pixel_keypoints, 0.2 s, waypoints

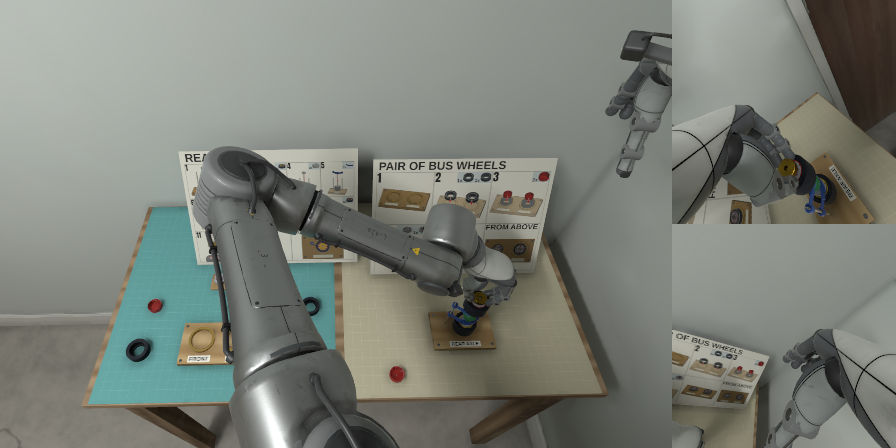R 375 -117 528, 1 60 80, 40 -73 55, 104, tips 9 -10 133, 25 112 135, 7 113 135, -11 113 131. L 291 147 807, 0 59 80, -100 -1 0, 18, tips 16 -33 134, 26 -68 135, 6 -67 134, -11 -44 63. Base. Camera 908, -1 -60 -80

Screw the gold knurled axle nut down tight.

R842237499781412499782326499 L661559503636603504648607499t501485496i499508498m500507497r500499498 B500500500
